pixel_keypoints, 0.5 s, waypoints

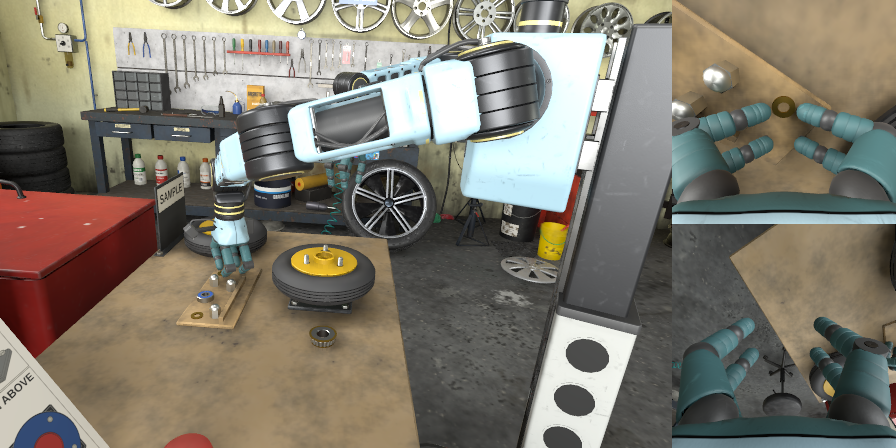R 24 -110 1073, -6 94 33, -49 26 -83, 58, tips 18 -37 131, 19 37 131, -19 37 131, -19 -37 131. L -225 110 927, -6 94 33, -50 -32 81, 21, tips 19 18 109, 19 -19 109, -19 -18 109, -19 18 109. Base. Camera 426, 5 -94 -34

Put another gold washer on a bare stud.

R512360500517429503500438497t500499500i500500500m500500500r500499500 L394496500393572492397579508t500490500i500509500m500509500r500491500 B500500500
